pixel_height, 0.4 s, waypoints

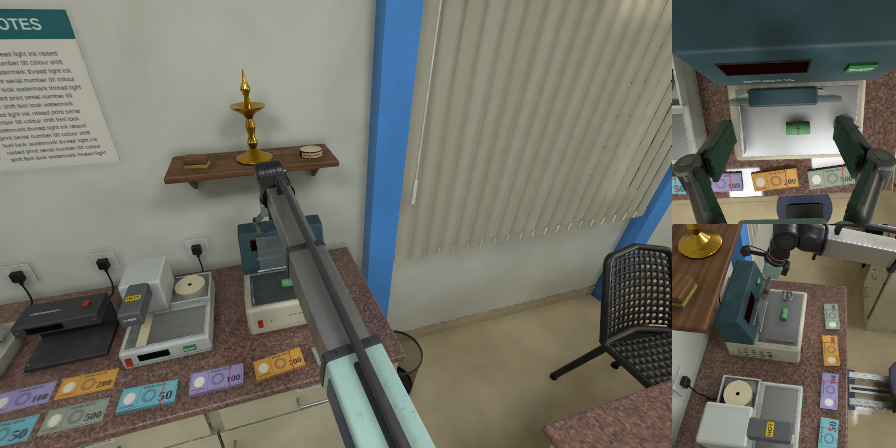R -199 557 891, -8 95 29, 97 0 25, 88. Camera 879, 0 52 85, 100 0 0

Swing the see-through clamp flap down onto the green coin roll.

R274230296500500500500
